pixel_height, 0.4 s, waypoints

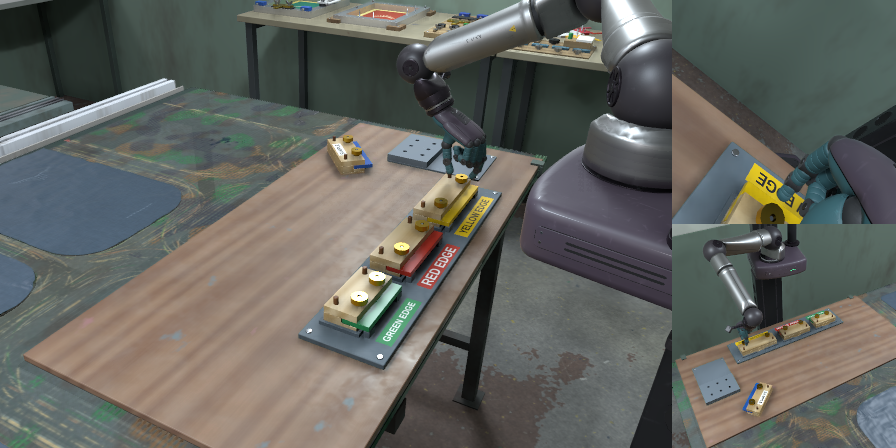R 265 530 1151, -1 100 1, 89 1 -45, 19, tips 16 23 125, 15 71 126, 6 43 73, -10 41 64, -22 40 58. Base. Camera 602, 1 50 87, 100 -1 0

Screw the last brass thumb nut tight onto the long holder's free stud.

R461169073501369498501t500500500i500500500m500500501r500500501l501500501 B500500500
